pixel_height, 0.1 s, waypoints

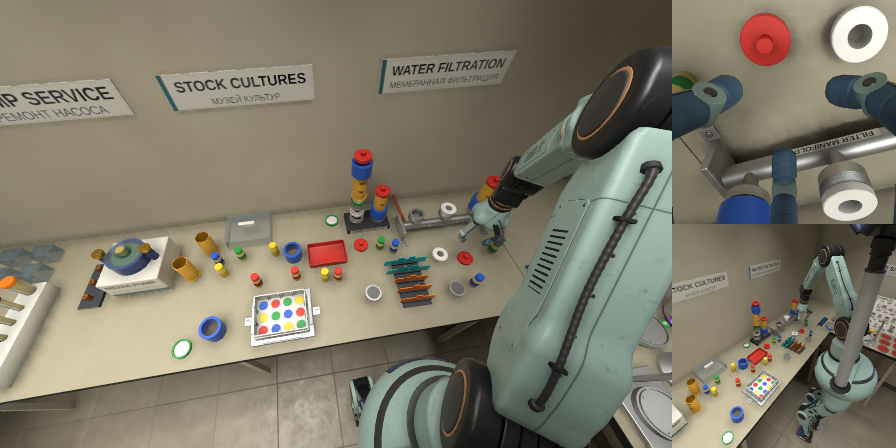R 426 649 421, 0 100 1, -76 0 65, 58, tips 0 -37 147, 32 18 146, -32 19 147. Base. Head -9 54. Camera 770, 0 81 58, 100 0 0

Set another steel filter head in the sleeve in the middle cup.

R472234121500500500499t500501500i499500500m500500500 B500526500
